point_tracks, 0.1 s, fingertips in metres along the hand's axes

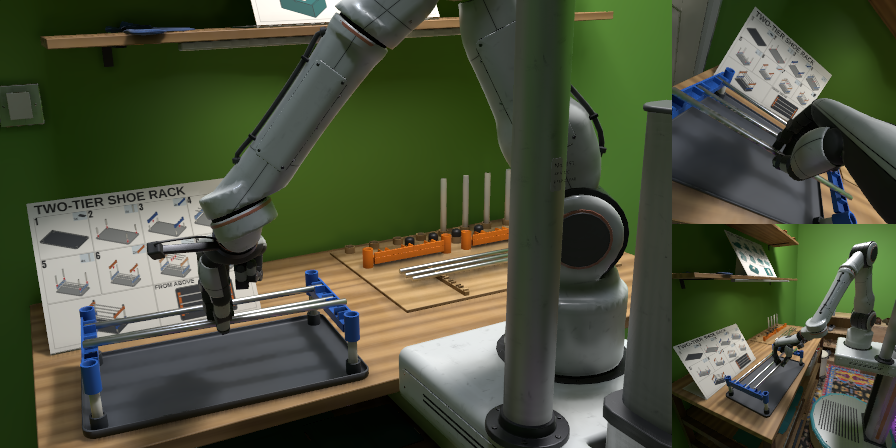R -187 153 1141, 0 89 45, -29 -43 85, 6, tips 21 53 177, 34 80 179, 8 81 177, -15 61 79, -31 59 72. Base. Camera 602, -4 -96 -29
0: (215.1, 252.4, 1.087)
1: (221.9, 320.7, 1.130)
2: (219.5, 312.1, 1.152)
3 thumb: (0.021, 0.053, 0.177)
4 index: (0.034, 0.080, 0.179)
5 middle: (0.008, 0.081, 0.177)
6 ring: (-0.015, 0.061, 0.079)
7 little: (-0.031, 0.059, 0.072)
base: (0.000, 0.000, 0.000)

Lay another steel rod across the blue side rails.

0: (215.5, 255.0, 1.089)
1: (222.6, 322.0, 1.135)
2: (220.6, 315.3, 1.152)
3 thumb: (0.026, 0.080, 0.167)
4 index: (0.031, 0.066, 0.173)
5 middle: (0.008, 0.069, 0.172)
6 ring: (-0.014, 0.060, 0.079)
7 little: (-0.030, 0.059, 0.072)
